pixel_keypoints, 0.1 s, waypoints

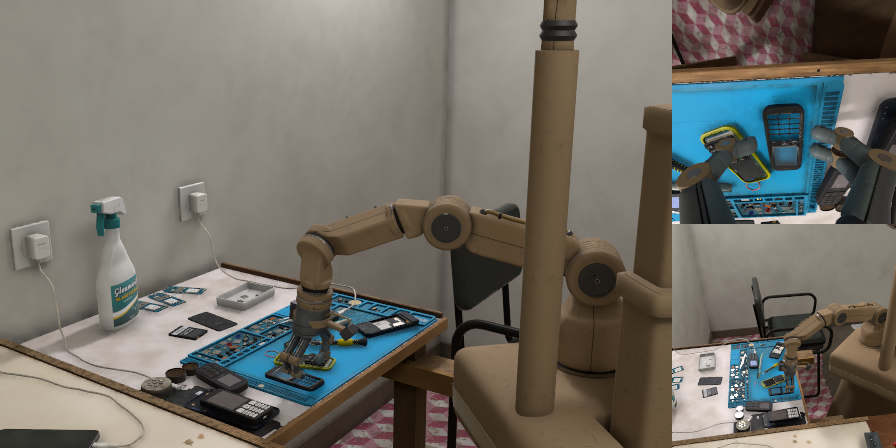R -49 251 1323, -9 95 31, -57 20 -80, 47, tips 0 -31 108, 10 30 109, -10 30 109. Camera 614, -1 -97 -26

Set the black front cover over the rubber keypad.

R478639503484722504459745501t500500500i500501501m500500500
